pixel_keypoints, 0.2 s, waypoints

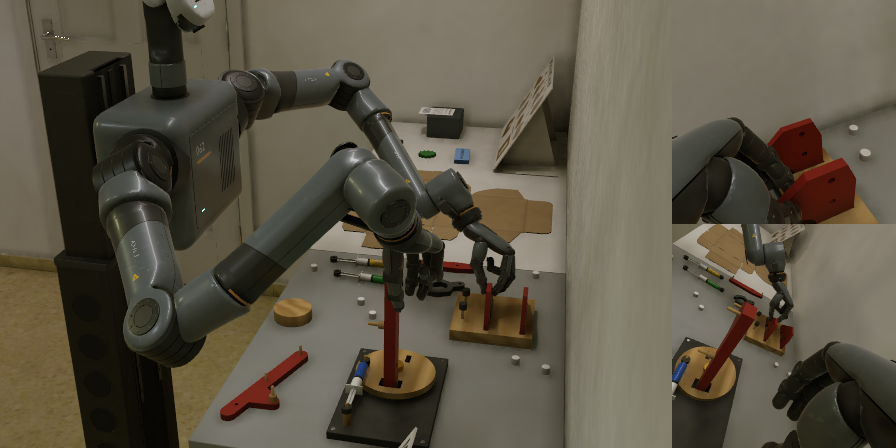R 105 103 1254, 1 91 41, 56 -34 75, 30, tips 17 23 123, 26 70 125, 6 70 124, -13 40 67. L 313 129 1731, -9 100 -2, -97 -9 23, 3, tips 17 -36 123, 24 -56 124, 6 -56 124, -13 -40 62. Base. Camera 907, -1 -91 -41

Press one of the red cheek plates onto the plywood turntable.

R571492500560614500578593500t500500500i500500500r500500500 L658471477649561477657562477t505467484i499517492m500516491r500500496 B500500500
